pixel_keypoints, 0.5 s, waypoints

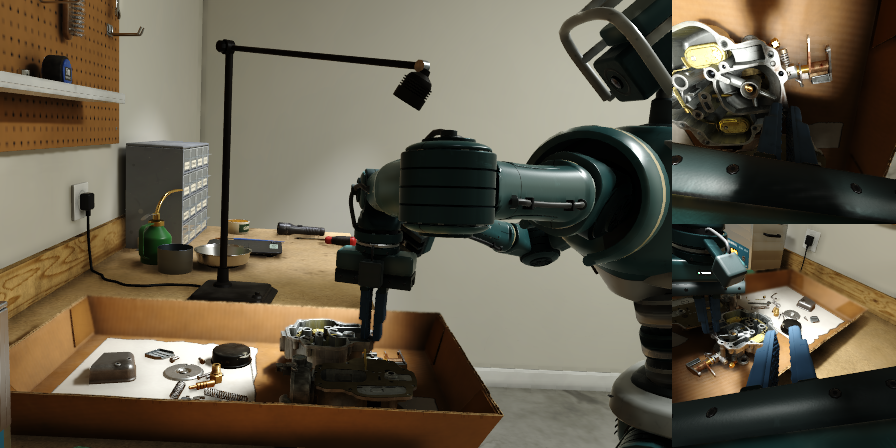R 56 35 1027, -72 27 -64, -66 -55 51, 12. L 53 158 874, -6 99 16, 96 10 -26, 7. Camera 368, 6 -99 -16

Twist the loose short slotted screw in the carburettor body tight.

R575501500537536500525521500 L540539501537661493531653508
